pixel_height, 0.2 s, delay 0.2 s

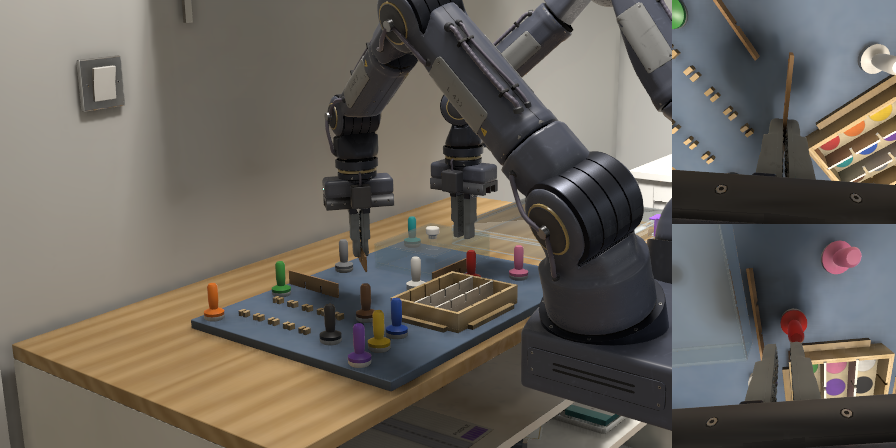R 209 463 1689, 1 100 -1, 75 -1 -66, 11. L 24 459 1582, 1 100 -2, 99 -1 12, 2. Base. Camera 575, -1 25 97, 100 4 0

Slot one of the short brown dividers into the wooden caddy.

R451227110501501501500 L391255115497464500498 B500500500
